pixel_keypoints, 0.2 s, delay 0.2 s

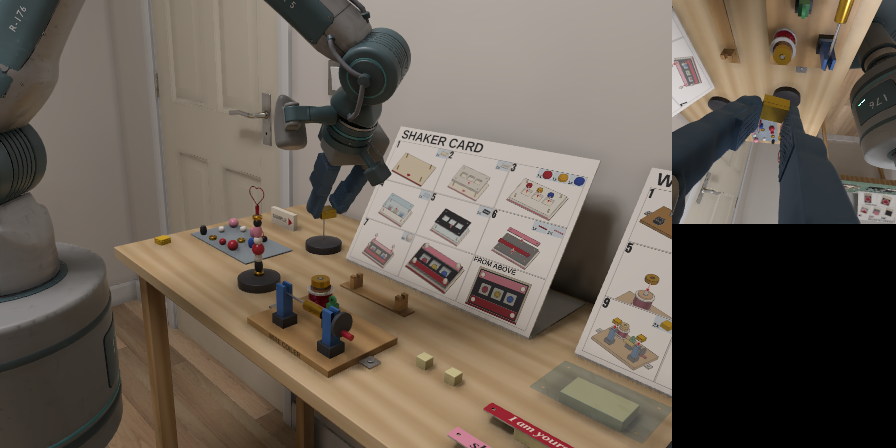R -27 -28 853, -31 67 68, -87 9 -48, 24. Base. Camera 1245, 2 -95 -32

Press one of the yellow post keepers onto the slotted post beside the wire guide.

R519461428491550421480553429 B500500500
